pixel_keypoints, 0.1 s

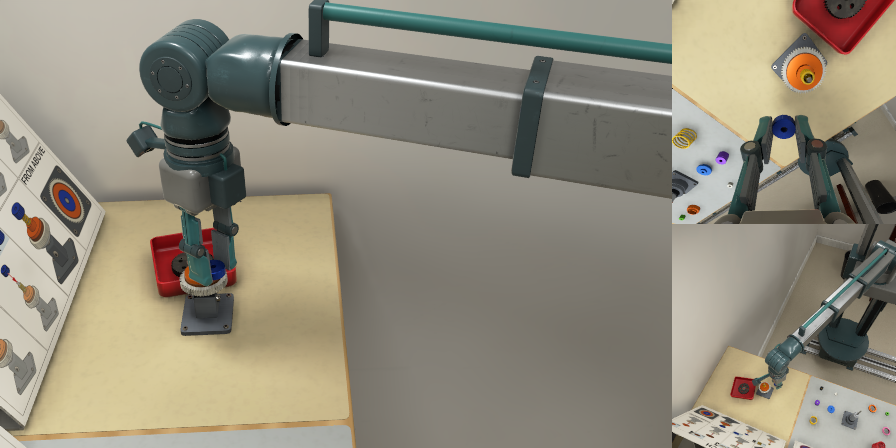R -135 41 896, 2 84 54, 61 -44 66, 24. Camera 634, -1 -84 -54

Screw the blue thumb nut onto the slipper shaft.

R351370539357517546369506527
